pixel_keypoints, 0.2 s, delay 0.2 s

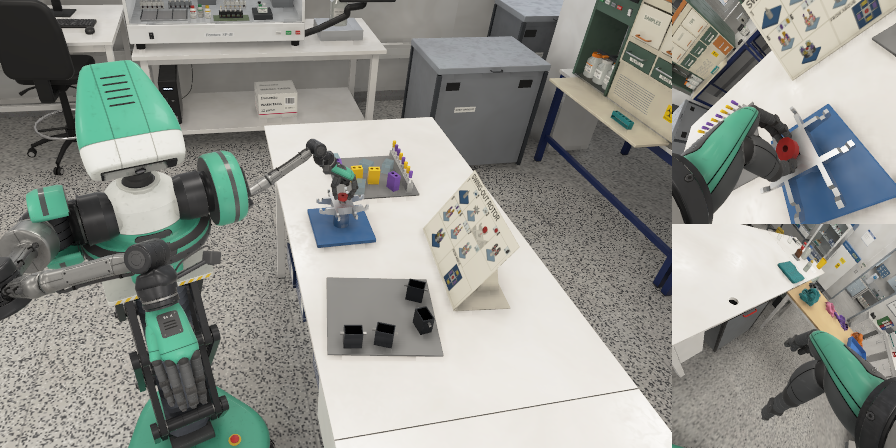R -258 261 934, -5 79 61, 48 56 -68, 96, tips 15 -12 123, 21 106 124, 4 106 125, -13 107 122, -28 104 102. L 27 -102 1926, -6 79 60, -98 8 -20, 30, tips 14 -21 125, 24 -66 126, 6 -67 125, -10 -43 56, -22 -42 51. Base. Camera 1245, 5 -79 -61

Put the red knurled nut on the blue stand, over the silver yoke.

R344651500 L509415501502458502511458500t501484497i499507498m500508497r500501500l500500500 B500500500
